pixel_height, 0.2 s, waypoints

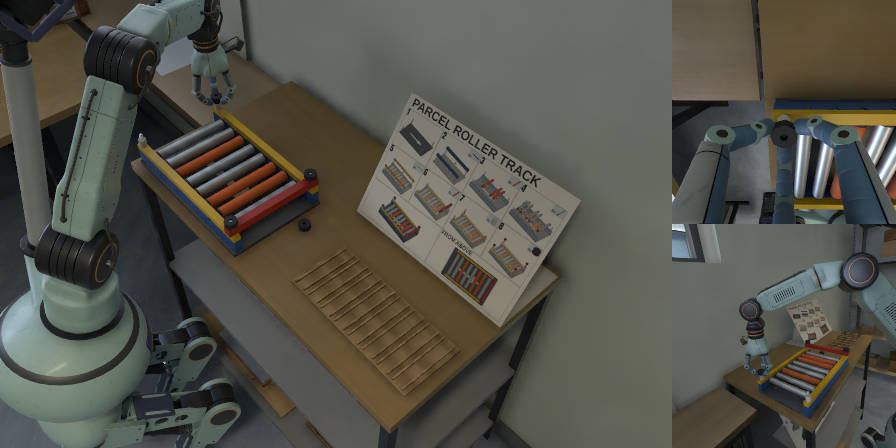R -303 1013 1325, 0 100 1, 20 1 -98, 23, tips 0 -20 146, 18 10 145, -15 9 145. Base. Camera 1108, 0 75 66, 100 0 0

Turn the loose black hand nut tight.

R214096097500521500485t500512494i487489492m511491493
